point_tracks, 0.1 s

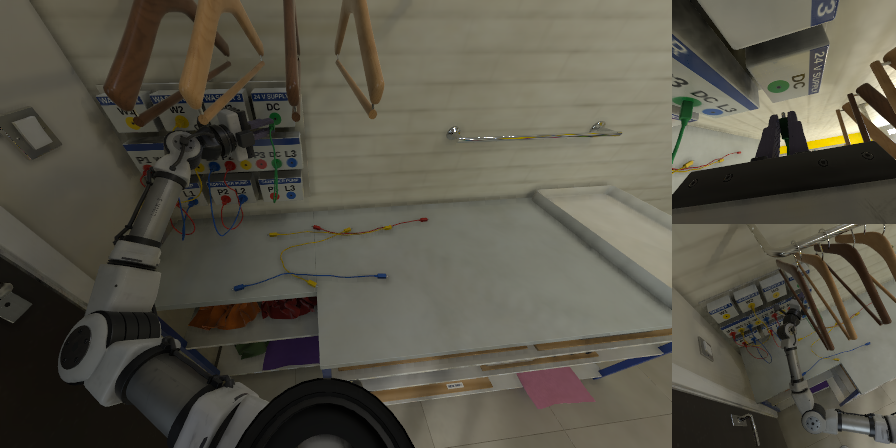R -182 -266 607, 63 -50 59, 3 -75 -66, 12. Base. Camera 609, 0 -74 -67
0: (227.1, 137.0, 0.536)
1: (268.7, 130.9, 0.618)
2: (266.7, 118.6, 0.596)
base: (0.000, 0.000, 0.000)

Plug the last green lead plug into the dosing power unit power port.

0: (230.3, 133.2, 0.554)
1: (270.1, 127.0, 0.634)
2: (268.5, 116.7, 0.616)
